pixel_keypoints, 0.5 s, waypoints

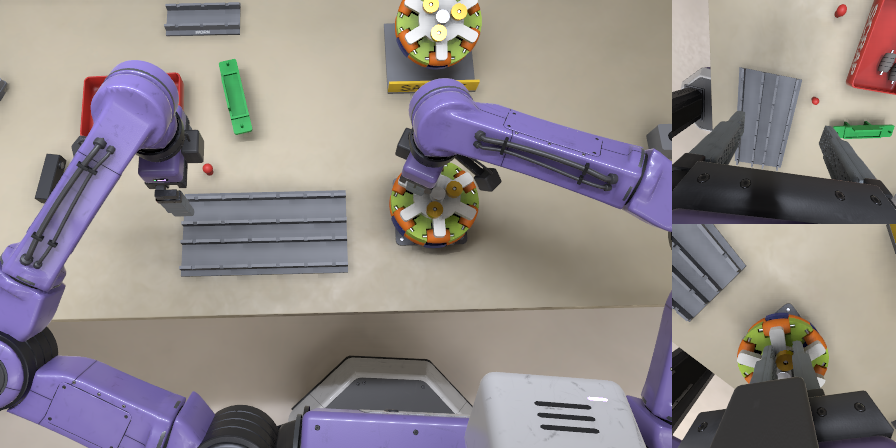R 132 -71 924, -1 28 96, 44 -86 26, 24. L -216 -69 840, 0 29 96, -3 -96 29, 94. Base. Camera 963, 0 -29 -96

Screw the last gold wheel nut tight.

R601380502575427508600427496 L324373499 B500500500
